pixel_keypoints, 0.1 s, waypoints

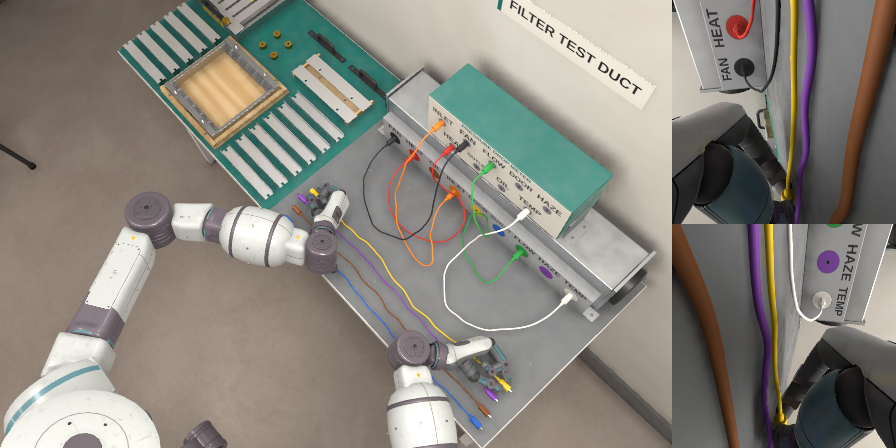R 392 373 1395, 67 73 12, 72 -68 11, 0, tips 20 44 153, 24 72 155, 8 55 82. L -54 -82 1651, -50 -40 77, -72 69 -12, 0, tips 20 -44 153, 24 -72 155, 9 -54 81. Base. Camera 1479, -12 -40 -91

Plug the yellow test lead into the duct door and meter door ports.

R628670490657729490663720490t503513496i502485495m500501497 L505479480480461481487449482t504487496i503516495m500499498 B500500500
